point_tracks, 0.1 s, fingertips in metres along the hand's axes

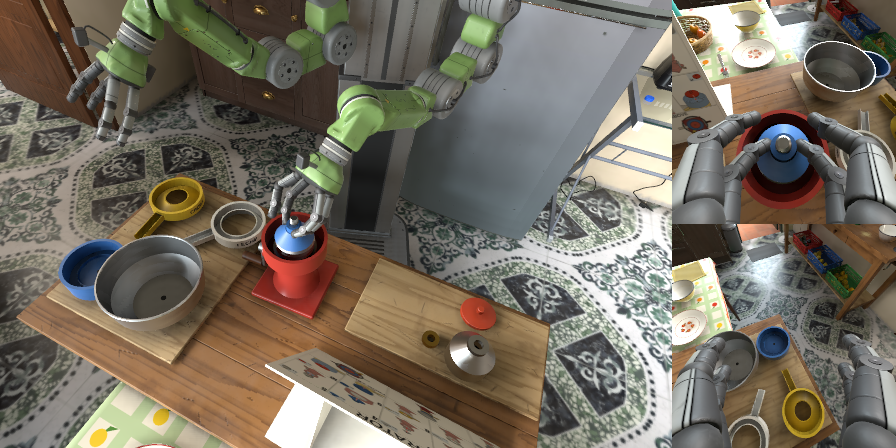R -452 -202 726, -57 80 21, -66 -59 46, 126, tips 18 -74 147, 18 74 147, -18 74 147, -18 -74 147. L -90 -3 759, -54 82 17, -71 -56 43, 51, tips 18 33 147, 18 -34 147, -18 -21 149, -18 21 149. Base. Camera 807, 5 -65 -76
0: (124.6, 59.9, 0.700)
1: (111.2, 135.0, 0.692)
2: (82.1, 99.0, 0.759)
3 thumb: (0.018, -0.074, 0.147)
4 index: (0.018, 0.074, 0.147)
5 middle: (-0.018, 0.074, 0.147)
6 ring: (-0.018, -0.074, 0.147)
10: (322.0, 170.3, 0.739)
11: (277.7, 211.8, 0.774)
12: (301.3, 231.9, 0.744)
13 thumb: (0.018, 0.033, 0.147)
14 index: (0.018, -0.034, 0.147)
15 middle: (-0.018, -0.021, 0.149)
16 ring: (-0.018, 0.021, 0.149)
base: (0.000, 0.000, 0.000)

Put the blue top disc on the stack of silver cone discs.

0: (124.7, 60.0, 0.700)
1: (111.2, 135.2, 0.692)
2: (82.2, 99.1, 0.759)
10: (321.9, 170.5, 0.739)
11: (276.9, 211.3, 0.775)
12: (302.0, 232.6, 0.743)
13 thumb: (0.018, 0.036, 0.147)
14 index: (0.018, -0.036, 0.147)
15 middle: (-0.018, -0.023, 0.149)
16 ring: (-0.018, 0.023, 0.149)
